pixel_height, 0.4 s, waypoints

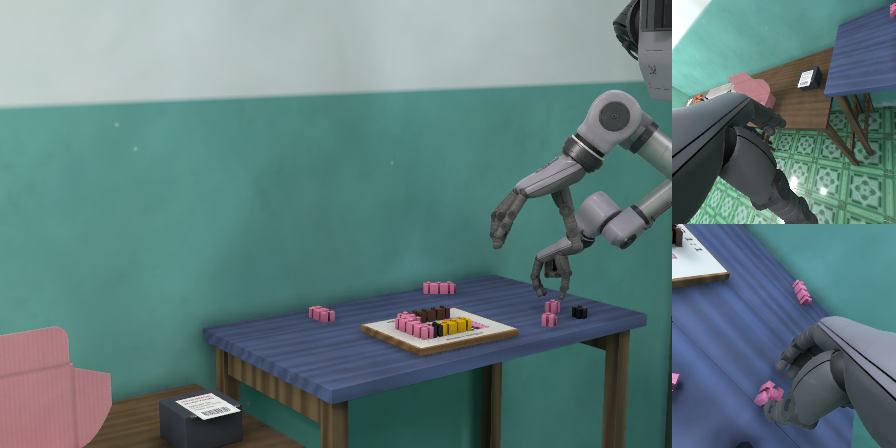R 489 563 2253, 0 100 0, -74 0 67, 35, tips 15 21 125, 23 72 126, 5 71 125, -11 40 66, -27 37 60. L 308 301 1528, -2 100 -2, 97 1 -24, 96, tips 15 12 123, 26 -105 124, 5 -106 125, -16 -106 122, -40 -102 103. Base. Camera 611, 0 18 98, 100 1 0

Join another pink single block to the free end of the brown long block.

R550301025500500501492t500506500i500495500m500496500r500500499l500500500 L537240310 B500500500
